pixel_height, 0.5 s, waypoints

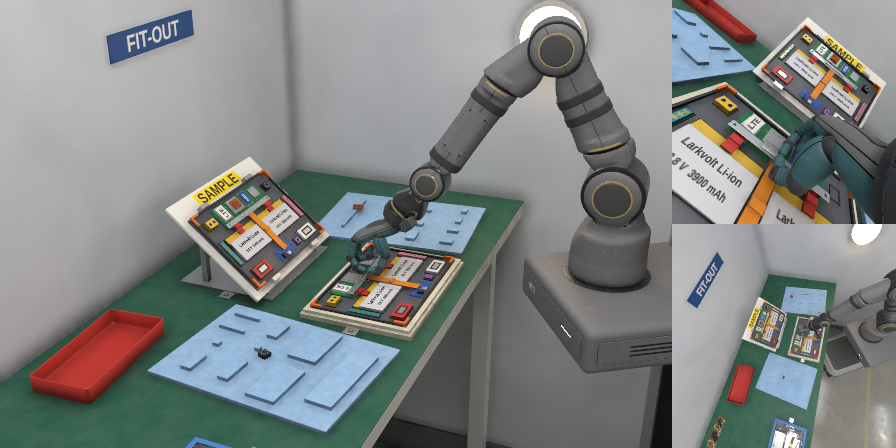R 36 736 1411, -8 98 -17, -91 0 41, 0, tips 16 31 91, 16 45 92, 5 38 53. Base. Camera 764, -1 41 91, 100 3 0

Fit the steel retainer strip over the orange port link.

R366275023500500500501t500502499i500498499m500500500 B500500500
